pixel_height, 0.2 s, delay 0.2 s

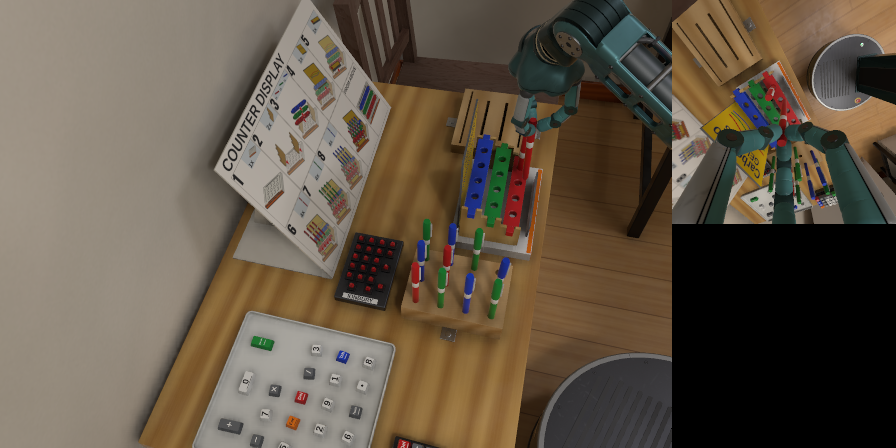R 226 715 661, 1 100 -1, 24 -1 -97, 6, tips 0 -12 151, 9 5 150, -10 6 151. Base. Camera 936, -9 82 57, 99 11 0

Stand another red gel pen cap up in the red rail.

R532122215501500501508t500519489i477487484m526484480
